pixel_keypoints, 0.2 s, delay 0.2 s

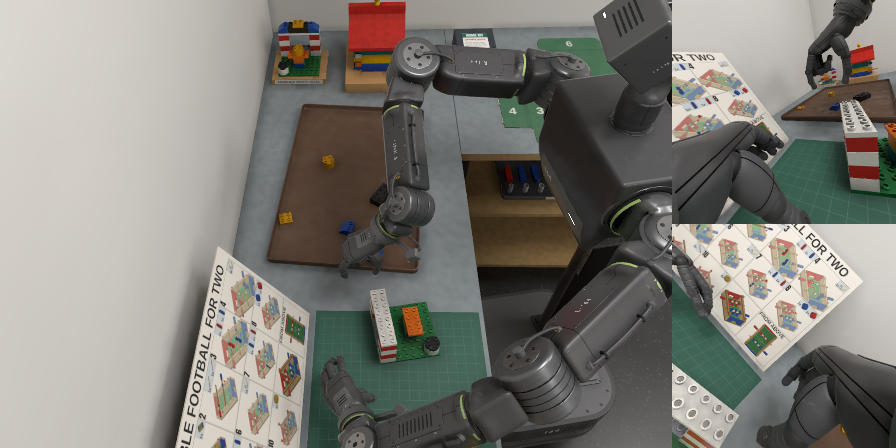R 50 100 1131, 5 62 78, -99 13 -5, 33, tips 13 8 104, 13 70 105, 5 37 62, -8 33 55, -18 33 50. L 37 300 1063, 24 5 97, 68 71 -21, 81, tips 13 10 103, 18 -89 104, 3 -90 105, -11 -90 102, -24 -88 86. Base. Camera 1093, -5 -61 -79

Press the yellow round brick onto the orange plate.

R513447547529498544502505543t499500501i500500500m500500500r500500500l500500500 L504752500536759500501700500t500500500i500500500 B500500500
